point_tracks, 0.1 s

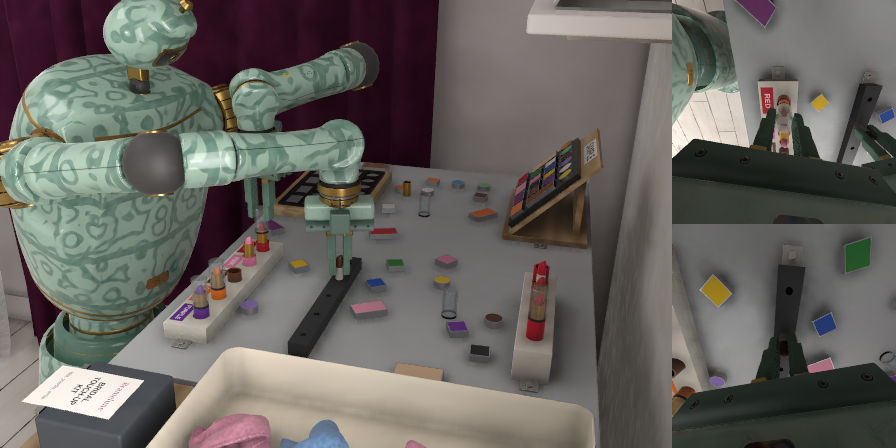R 6 71 1231, 1 92 39, 100 -2 3, 12. L -134 -22 1309, 1 92 39, 86 18 -47, 23. Base. Camera 590, 0 -92 -39
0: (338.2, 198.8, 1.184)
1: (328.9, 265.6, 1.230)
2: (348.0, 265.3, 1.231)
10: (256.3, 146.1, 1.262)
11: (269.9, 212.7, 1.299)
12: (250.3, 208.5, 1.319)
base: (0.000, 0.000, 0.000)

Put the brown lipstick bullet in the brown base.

0: (338.6, 197.5, 1.183)
1: (329.9, 264.5, 1.229)
2: (347.6, 264.2, 1.230)
10: (256.5, 153.5, 1.268)
11: (264.9, 218.5, 1.310)
12: (255.5, 216.4, 1.320)
